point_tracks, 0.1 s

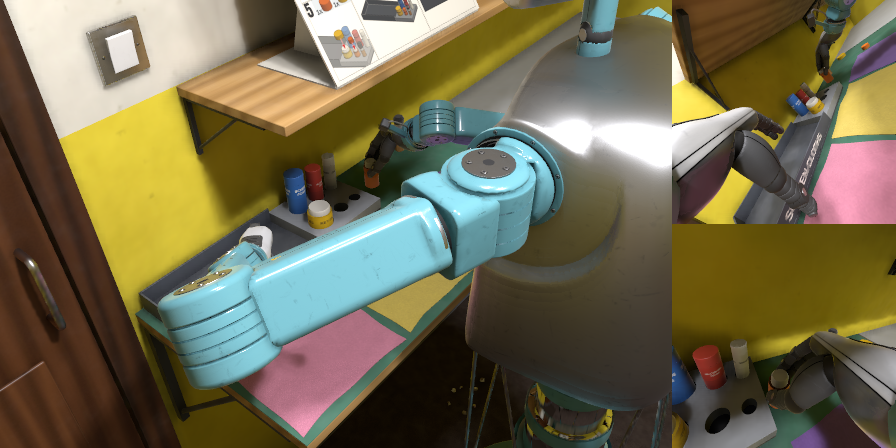R 76 -125 1362, -49 69 53, -3 -62 79, 25, tips 15 26 124, 21 65 126, 4 66 125. L -118 79 1079, 5 52 85, 12 84 -52, 96, tips 15 12 123, 21 -106 124, 4 -106 125. Base. Camera 813, -9 -80 -60
0: (401.0, 121.7, 1.299)
1: (371.2, 170.7, 1.345)
2: (369.6, 159.4, 1.380)
3: (0.015, 0.026, 0.124)
4: (0.021, 0.065, 0.126)
5: (0.004, 0.066, 0.125)
10: (255.2, 233.7, 0.977)
11: (268.4, 300.1, 1.049)
12: (263.9, 240.0, 1.110)
13: (0.015, 0.012, 0.123)
14: (0.021, -0.106, 0.124)
15: (0.004, -0.106, 0.125)
base: (0.000, 0.000, 0.000)

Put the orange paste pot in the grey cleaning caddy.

0: (387.1, 130.3, 1.279)
1: (357.1, 177.8, 1.330)
2: (356.3, 169.9, 1.354)
3: (0.016, 0.039, 0.121)
4: (0.020, 0.055, 0.123)
5: (0.005, 0.062, 0.123)
10: (255.2, 233.7, 0.977)
11: (268.4, 300.1, 1.049)
12: (264.0, 240.0, 1.109)
